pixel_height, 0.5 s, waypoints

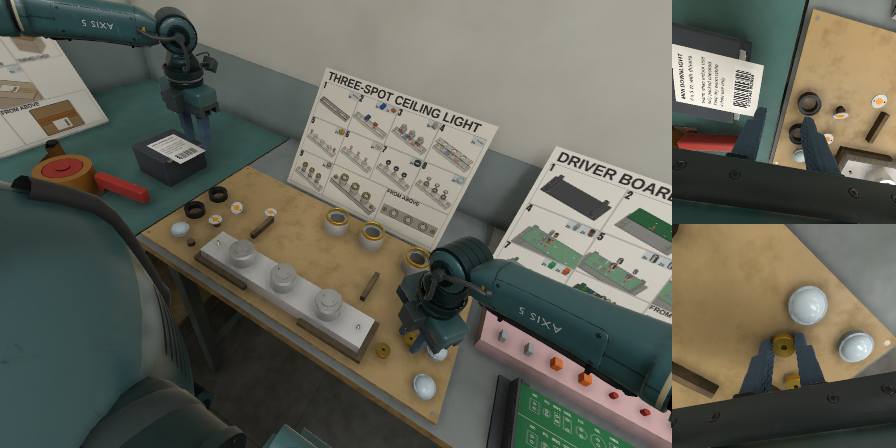R 198 497 244, 0 100 1, 38 0 -93, 24. L -258 380 619, 0 100 1, 86 0 -50, 39. Base. Camera 512, 9 70 71, 99 -13 0

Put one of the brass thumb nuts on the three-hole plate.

R410326046500497500476 L197137132 B500500500
